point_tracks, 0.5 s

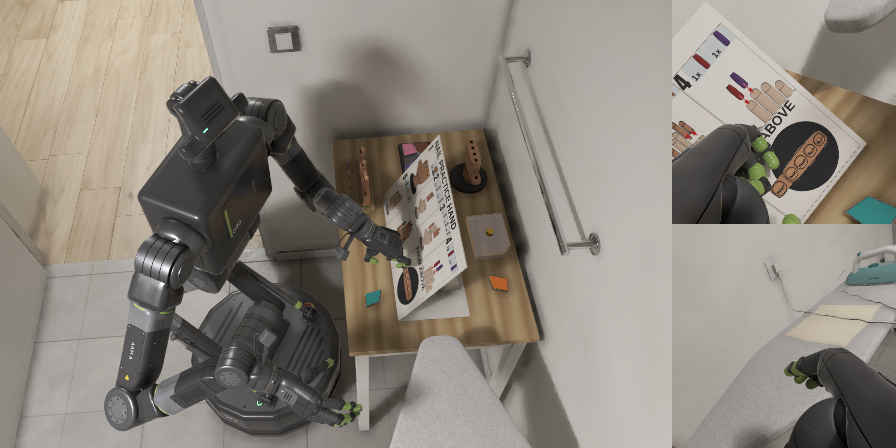R 12 331 1272, 80 -2 61, 47 66 -59, 96, tips 15 -12 123, 21 106 124, 4 106 125, -13 107 122, -28 104 102. L 135 109 1636, 10 56 83, -96 -16 22, 30, tips 16 -16 107, 16 -78 107, 6 -44 75, -10 -40 66, -22 -39 59. Base. Camera 1525, -5 -57 -82
0: (291.6, 396.1, 1.199)
1: (327.8, 362.4, 1.306)
2: (354.6, 408.6, 1.238)
3: (0.015, -0.012, 0.123)
4: (0.021, 0.106, 0.124)
5: (0.004, 0.106, 0.125)
6: (-0.013, 0.107, 0.122)
7: (-0.028, 0.104, 0.102)
10: (385.0, 240.2, 1.537)
11: (377.0, 262.9, 1.642)
12: (395.7, 266.2, 1.631)
13: (0.016, -0.016, 0.107)
14: (0.016, -0.078, 0.107)
15: (0.006, -0.044, 0.075)
16: (-0.010, -0.040, 0.066)
17: (-0.022, -0.039, 0.059)
base: (0.000, 0.000, 0.000)

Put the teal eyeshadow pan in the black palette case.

0: (291.5, 396.1, 1.199)
1: (327.6, 362.3, 1.306)
2: (354.4, 408.6, 1.238)
10: (372.5, 269.0, 1.579)
11: (363.1, 291.3, 1.680)
12: (381.7, 292.0, 1.676)
14: (0.015, -0.078, 0.107)
17: (-0.021, -0.039, 0.059)
